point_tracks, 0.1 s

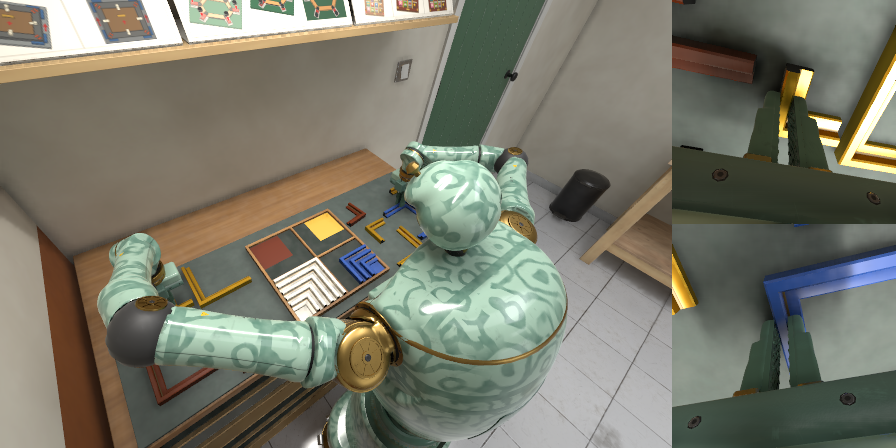R 246 -83 1151, -7 70 71, 64 58 -51, 9. L -445 210 794, -7 70 71, 79 -39 46, 9. Base. Camera 773, 7 -70 -71
0: (406.9, 176.0, 1.066)
1: (396.5, 199.4, 1.158)
2: (402.1, 203.5, 1.143)
10: (150.1, 276.6, 0.708)
11: (172.6, 299.7, 0.800)
12: (161.0, 305.3, 0.787)
base: (0.000, 0.000, 0.000)

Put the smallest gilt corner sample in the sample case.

0: (407.1, 174.6, 1.062)
1: (397.5, 198.9, 1.152)
2: (401.5, 201.7, 1.142)
10: (149.3, 275.1, 0.705)
11: (170.1, 299.3, 0.795)
12: (162.1, 303.2, 0.785)
